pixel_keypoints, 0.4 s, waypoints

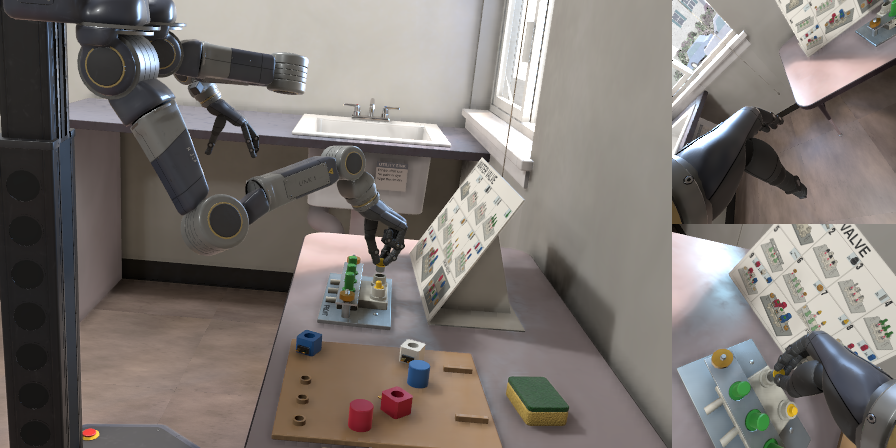R 93 70 1451, -8 96 28, 90 -5 42, 2, tips 15 38 124, 23 55 125, 5 56 126, -10 43 56, -22 42 51. L -276 -190 1829, -8 96 28, -99 -4 -12, 96, tips 15 12 123, 21 -106 124, 4 -106 125, -13 -107 122, -28 -104 102. Base. Camera 556, 8 -96 -28

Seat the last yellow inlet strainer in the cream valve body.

R545470497540553500546552498t499513496i499495498m500491496r500500500l500500500 L397323500 B500500500
